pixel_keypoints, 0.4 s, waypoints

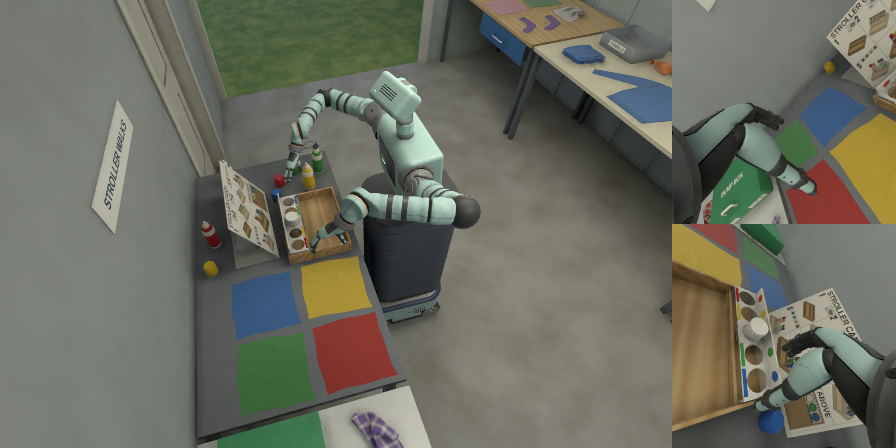R -182 -211 1678, 6 63 77, -52 68 -52, 74, tips 12 -4 105, 18 83 106, 3 82 106. L -22 67 1193, 7 63 77, 97 -23 10, 81, tips 13 10 103, 18 -89 104, 3 -90 105. Base. Camera 1356, -7 -64 -77

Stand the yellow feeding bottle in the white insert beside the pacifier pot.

R464370551476394543459408555t500500500i500500500m500500500 L489494500 B500500500
